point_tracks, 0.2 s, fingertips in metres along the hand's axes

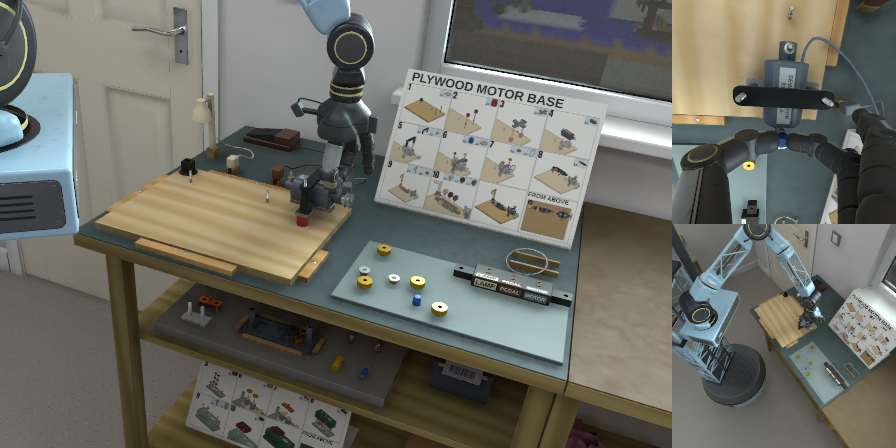R 6 -80 1244, -7 85 53, 35 -47 81, 6, tips 0 -17 157, 30 96 176, 0 12 159, -30 96 176. Base. Camera 615, 8 -87 -48
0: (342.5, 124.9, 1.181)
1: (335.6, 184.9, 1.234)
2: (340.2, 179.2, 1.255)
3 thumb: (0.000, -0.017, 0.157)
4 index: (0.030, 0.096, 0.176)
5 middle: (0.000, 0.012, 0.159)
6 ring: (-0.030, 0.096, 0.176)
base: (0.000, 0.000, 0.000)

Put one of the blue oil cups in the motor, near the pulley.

0: (344.4, 129.7, 1.184)
1: (334.5, 187.7, 1.241)
2: (338.1, 183.3, 1.257)
3 thumb: (0.000, -0.002, 0.147)
4 index: (0.030, 0.095, 0.176)
5 middle: (0.000, -0.014, 0.142)
